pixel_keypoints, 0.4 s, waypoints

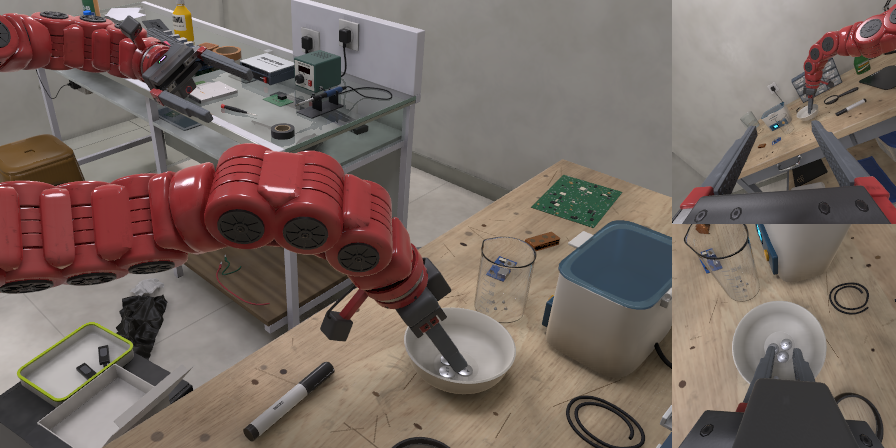R 134 151 780, 48 63 61, 35 50 -79, 25. L -163 -190 963, 77 40 -50, -59 73 -34, 80. Camera 588, 0 -84 -54

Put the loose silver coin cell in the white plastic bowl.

R550511420578581449614647405 L336270500366339500410271500
